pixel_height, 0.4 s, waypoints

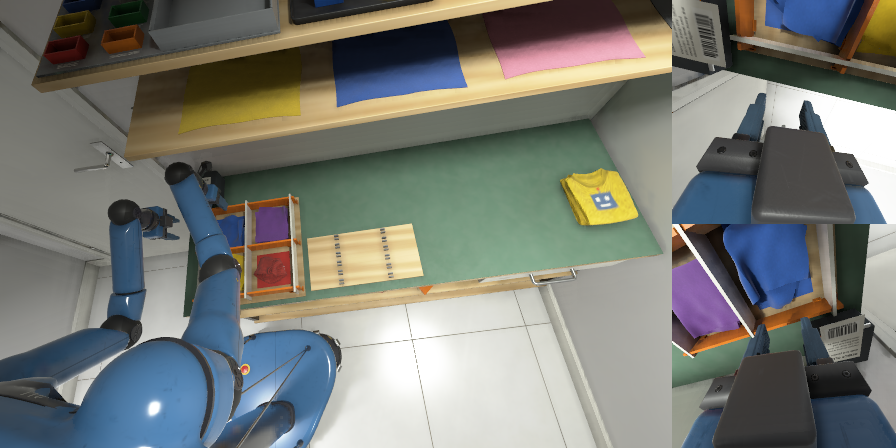R -521 920 469, -1 100 5, -100 -1 4, 47. L -661 917 386, -2 99 17, 9 17 -98, 49. Base. Camera 1044, -10 92 38, 99 11 0

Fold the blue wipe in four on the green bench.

R228216024500498500500 L173228126 B500500500
